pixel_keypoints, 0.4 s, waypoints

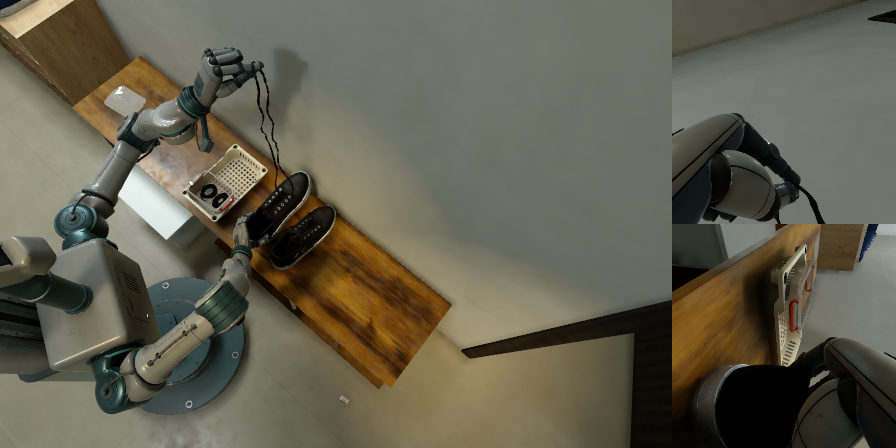R -264 21 1437, 57 -29 77, -67 -71 22, 72, tips 9 12 121, 21 98 121, 3 100 122, -15 93 119, -28 93 103. L -156 -310 829, 91 -37 17, -4 35 94, 0, tips 15 -46 123, 23 -52 120, 6 -35 73, -8 -29 64, -17 -31 56. Camera 1849, 4 -35 -94

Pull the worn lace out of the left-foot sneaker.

R396525504429521505415498504t508530494i500480503m501486500r503500500l500500500 L360279494420253492417243492t503479490i497514494m500500499r500500500l500500501
